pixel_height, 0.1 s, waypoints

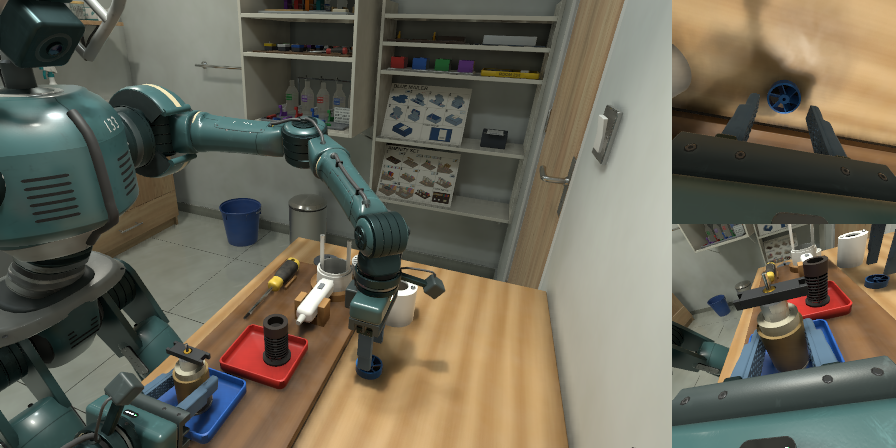R -185 441 408, 35 21 91, 93 0 -36, 45. L 73 461 503, 0 100 -1, -38 -1 -93, 58. Base. Camera 508, 1 43 90, 100 -3 0

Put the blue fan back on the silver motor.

R193380066499500500488 L369362014501500500500 B500500500
